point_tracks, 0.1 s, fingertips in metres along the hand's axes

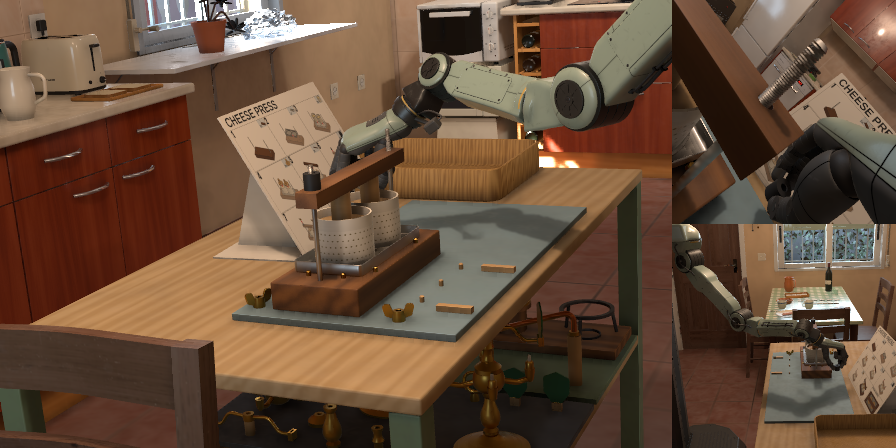R 45 -53 2031, -8 91 41, -99 -11 5, 17, tips 20 37 148, 31 74 150, 8 73 149, -13 51 67. Base. Camera 574, -8 -96 -25
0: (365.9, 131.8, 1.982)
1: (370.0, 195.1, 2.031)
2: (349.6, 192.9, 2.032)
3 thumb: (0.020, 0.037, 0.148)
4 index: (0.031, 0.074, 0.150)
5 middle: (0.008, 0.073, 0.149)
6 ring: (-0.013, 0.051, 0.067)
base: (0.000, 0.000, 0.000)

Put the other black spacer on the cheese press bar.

0: (370.0, 109.4, 1.958)
1: (369.9, 173.8, 2.006)
2: (357.6, 172.5, 2.007)
3 thumb: (0.021, 0.050, 0.145)
4 index: (0.030, 0.067, 0.148)
5 middle: (0.008, 0.068, 0.147)
6 ring: (-0.013, 0.050, 0.068)
